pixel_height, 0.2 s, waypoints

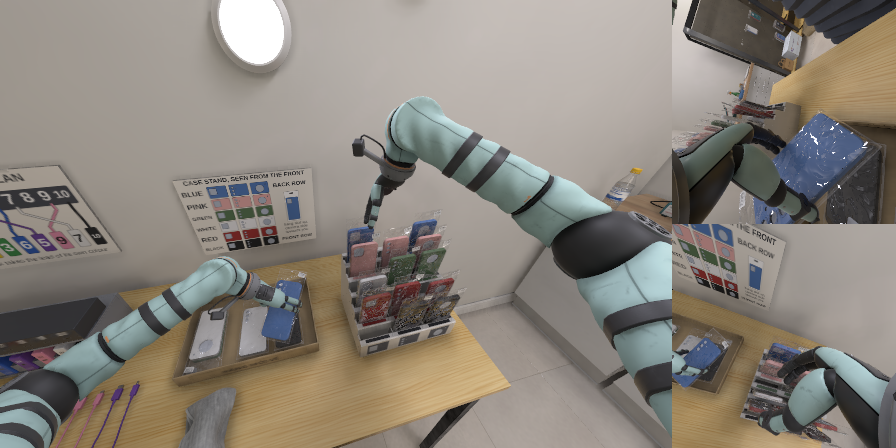R 74 273 401, -26 87 -42, 9 46 88, 46, tips 13 10 104, 20 68 106, 6 68 106. L -151 540 378, 10 92 38, -98 2 19, 76, tips 13 6 104, 18 -82 106, 3 -83 105. Base. Head 6 32. Camera 675, 0 57 82, 100 0 0

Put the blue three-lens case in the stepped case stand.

R350229375493511503499t500500500i500500500 L281305151513513500485t500488502i500506501m500505500 B500500500 E500501
